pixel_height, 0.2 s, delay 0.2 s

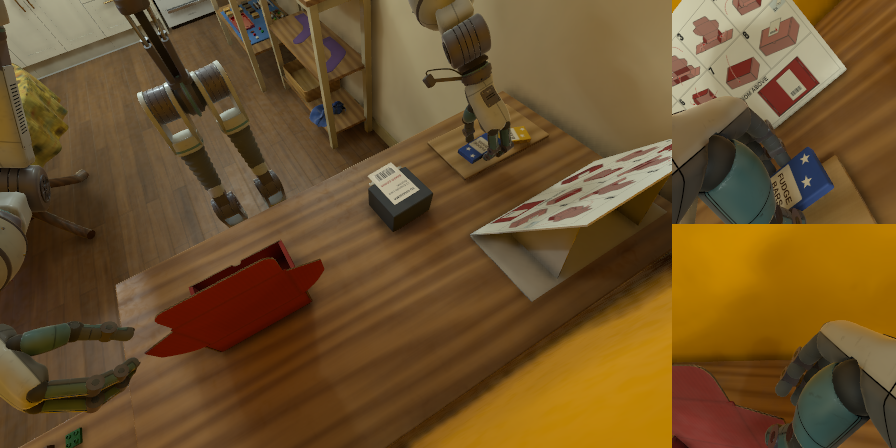R -393 470 74, 63 70 33, 46 1 -89, 34, tips 21 31 153, 30 85 154, 5 85 155. L 312 614 589, 14 99 7, -50 1 87, 50, tips 22 -22 153, 30 -93 154, 5 -91 155. Base. Camera 688, -10 85 52, 99 11 0

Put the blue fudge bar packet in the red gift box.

R121351218t500500500 L461139138500520500485t500491499i500503500m501506499 B500500500
